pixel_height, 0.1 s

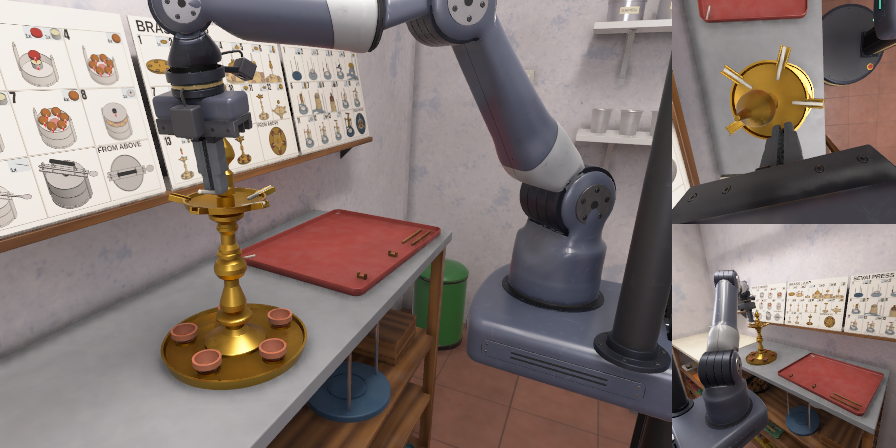R -163 144 615, 5 98 17, 96 0 -29, 5. Base. Camera 427, 0 31 95, 100 0 0

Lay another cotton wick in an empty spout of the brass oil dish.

R206184280499499501495
